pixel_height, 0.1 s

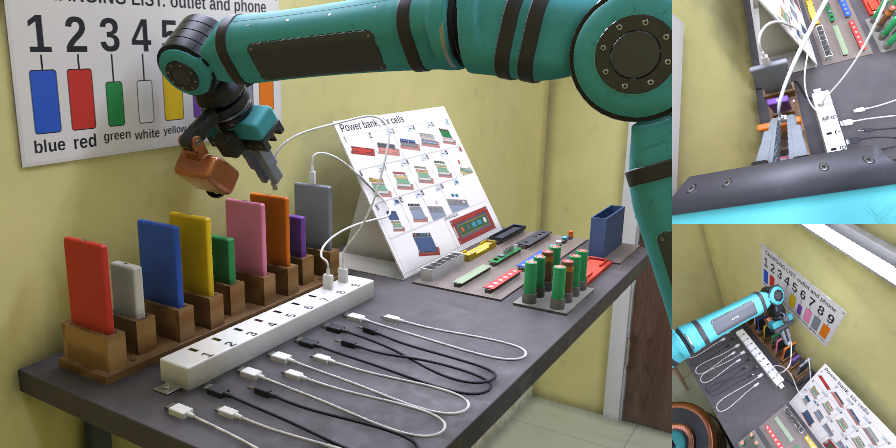R -103 181 1084, 36 79 49, 81 -1 -59, 11. Base. Camera 384, 0 23 97, 100 1 0

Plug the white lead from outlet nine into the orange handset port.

R262174200500500500489 B500500500
